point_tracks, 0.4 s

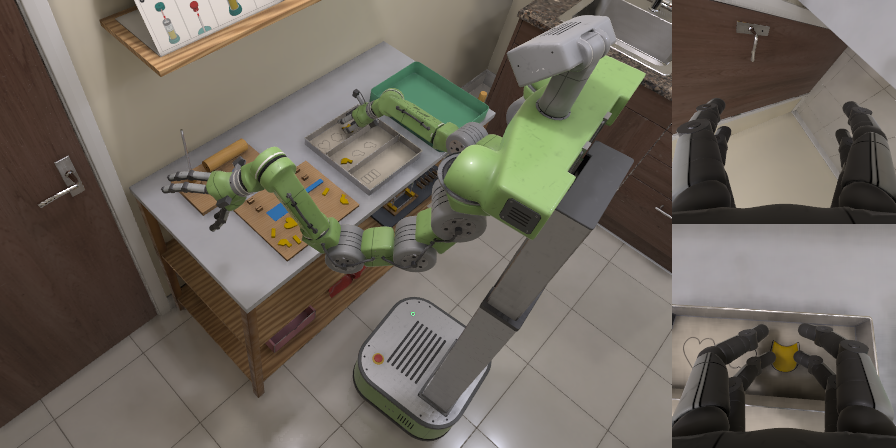R 42 -373 1888, -55 9 83, 64 -60 49, 32, tips 18 -24 146, 18 24 147, -18 19 147, -18 -18 147. L -332 -49 1203, -81 25 54, 57 58 58, 126, tips 18 74 147, 18 -74 147, -18 -74 147, -18 74 147. Base. Camera 2190, 8 -58 -81
0: (366.1, 112.3, 1.788)
1: (342.0, 124.7, 1.875)
2: (350.9, 117.6, 1.900)
3: (0.018, -0.024, 0.146)
4: (0.018, 0.024, 0.147)
5: (-0.018, 0.019, 0.147)
6: (-0.018, -0.018, 0.147)
10: (228.7, 187.2, 1.139)
11: (215.1, 220.4, 1.246)
12: (169.3, 182.7, 1.161)
13: (0.018, 0.074, 0.147)
14: (0.018, -0.074, 0.147)
15: (-0.018, -0.074, 0.147)
16: (-0.018, 0.074, 0.147)
base: (0.000, 0.000, 0.000)

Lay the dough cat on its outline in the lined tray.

0: (366.1, 112.5, 1.789)
1: (342.0, 125.0, 1.875)
2: (350.9, 117.9, 1.901)
3: (0.018, -0.025, 0.146)
5: (-0.018, 0.022, 0.147)
6: (-0.018, -0.022, 0.147)
10: (228.6, 187.2, 1.139)
11: (215.1, 220.3, 1.246)
12: (169.3, 182.6, 1.161)
